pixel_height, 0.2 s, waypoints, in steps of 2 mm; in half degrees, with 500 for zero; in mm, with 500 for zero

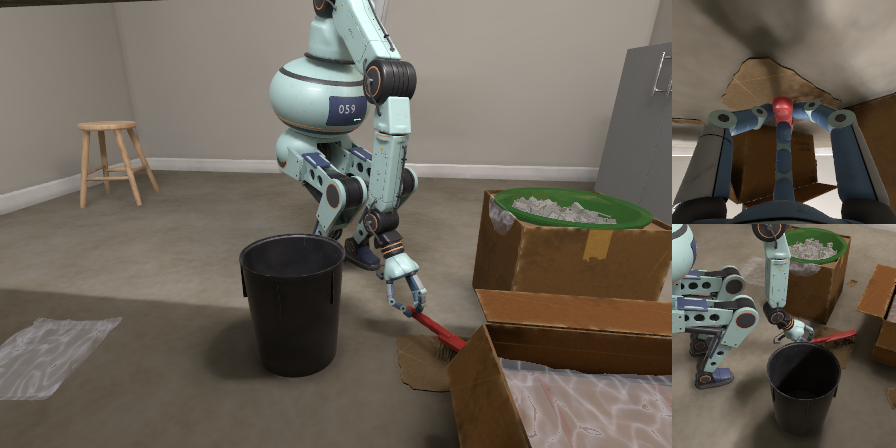R 204 536 825, 34 81 -47, 94 -30 16, 16, tips 0 -19 145, 17 8 145, -9 5 141. Camera 618, 0 34 94, 100 1 0

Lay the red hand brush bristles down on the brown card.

R415310039501500501485t501521488i478483483m505496498
